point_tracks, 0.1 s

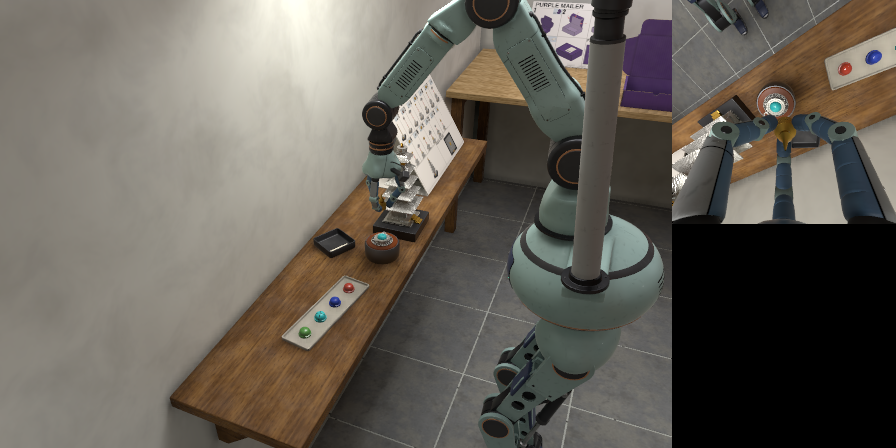R 118 -53 1502, 5 84 54, -100 7 -2, 20, tips 0 -17 146, 16 10 146, -15 9 145. Base. Camera 961, -5 -84 -54
0: (380.5, 160.1, 1.438)
1: (388.7, 201.7, 1.503)
2: (373.3, 202.8, 1.502)
3: (0.000, -0.017, 0.146)
4: (0.016, 0.010, 0.146)
5: (-0.015, 0.009, 0.145)
base: (0.000, 0.000, 0.000)

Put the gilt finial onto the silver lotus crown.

0: (382.1, 140.8, 1.454)
1: (387.5, 182.5, 1.521)
2: (378.3, 183.8, 1.518)
3: (0.000, -0.011, 0.143)
4: (0.008, 0.004, 0.142)
5: (-0.007, 0.004, 0.141)
